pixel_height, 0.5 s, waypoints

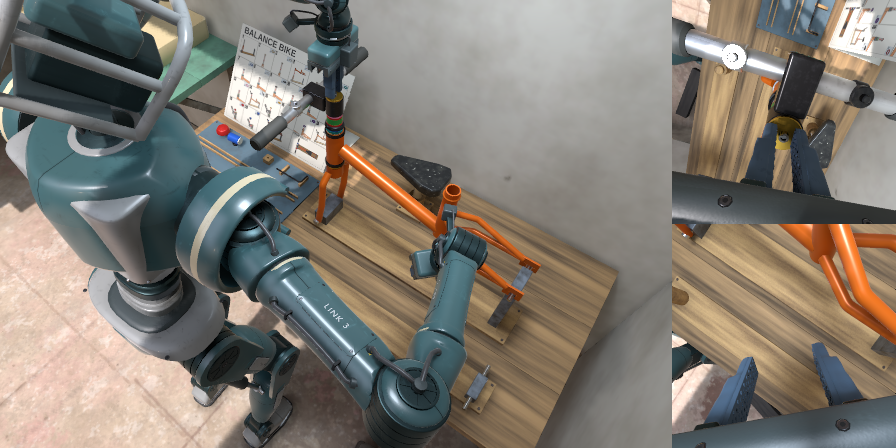R 191 847 480, -6 93 36, 98 0 17, 54. L -4 647 791, 0 100 0, 53 0 85, 15. Base. Camera 1106, 0 82 57, 100 0 0

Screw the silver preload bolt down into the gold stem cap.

R429268259 L333088459500495500485 B500500500
